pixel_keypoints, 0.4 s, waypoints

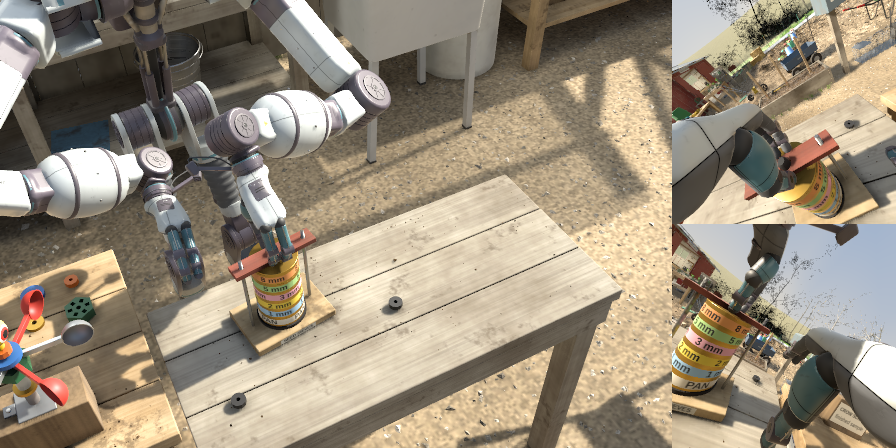R -315 95 1557, 25 95 15, 24 9 -97, 119, tips 21 -14 151, 33 130 154, 9 130 155. L -133 51 1486, 12 74 67, -55 -51 66, 32, tips 22 -30 153, 34 -83 155, 9 -83 154. Base. Camera 2088, -5 -70 -71

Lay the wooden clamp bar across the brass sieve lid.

R338485500t500500501i501500500m500500500 L424471500428525502442548499t500501500i500499500m500499500 B500500500
